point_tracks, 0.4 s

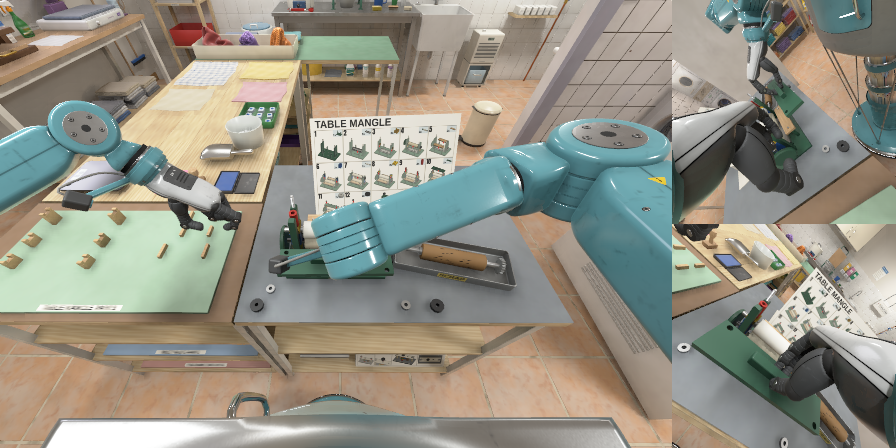R 0 62 482, 0 64 77, 1 -77 64, 10, tips 15 33 124, 22 58 125, 5 59 126. L -231 11 476, 0 64 77, -100 -1 0, 23, tips 16 -21 107, 17 -73 108, 6 -43 74. Base. Head 0 50. Camera 594, 0 -64 -77
0: (334.8, 213.4, 0.390)
1: (334.7, 261.5, 0.472)
2: (334.8, 248.2, 0.492)
3: (0.015, 0.033, 0.124)
4: (0.022, 0.058, 0.125)
5: (0.005, 0.059, 0.126)
10: (186.2, 180.5, 0.384)
11: (203.6, 228.8, 0.476)
12: (225.8, 228.9, 0.476)
13: (0.016, -0.021, 0.107)
14: (0.017, -0.073, 0.108)
15: (0.006, -0.043, 0.074)
base: (0.000, 0.000, 0.000)
head: (-0.001, 0.874)

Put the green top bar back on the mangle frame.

0: (334.8, 156.1, 0.373)
1: (334.8, 214.3, 0.458)
2: (335.0, 206.4, 0.471)
3: (0.017, 0.055, 0.115)
4: (0.020, 0.043, 0.119)
5: (0.005, 0.051, 0.122)
10: (186.2, 180.7, 0.384)
11: (203.5, 228.9, 0.476)
12: (225.8, 229.1, 0.476)
13: (0.016, -0.020, 0.107)
14: (0.016, -0.073, 0.108)
head: (-0.003, 0.874)
